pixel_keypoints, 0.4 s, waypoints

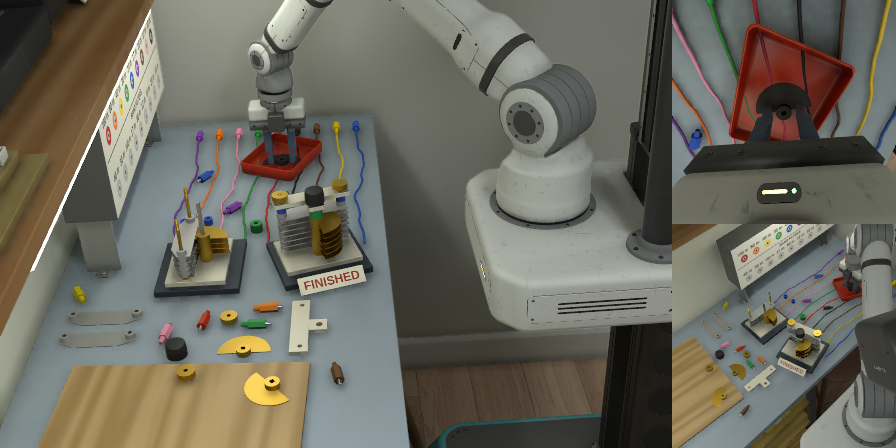R -112 -139 1980, 6 85 52, 100 -5 -4, 33. Base. Camera 924, -6 -85 -52

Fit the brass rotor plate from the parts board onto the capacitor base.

R437285474427369474457365475
